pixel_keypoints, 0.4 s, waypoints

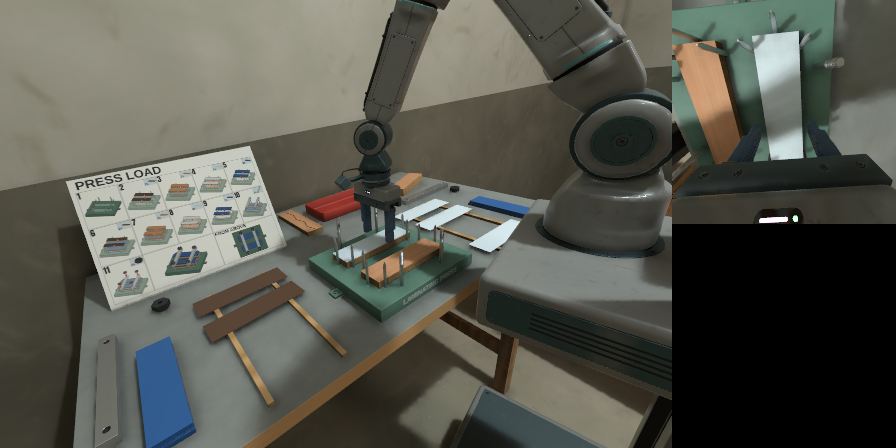R 102 18 742, 10 91 41, -59 -28 76, 66. Base. Camera 404, -10 -90 -42

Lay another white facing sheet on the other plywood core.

R549393493565474493539462493 B500500500
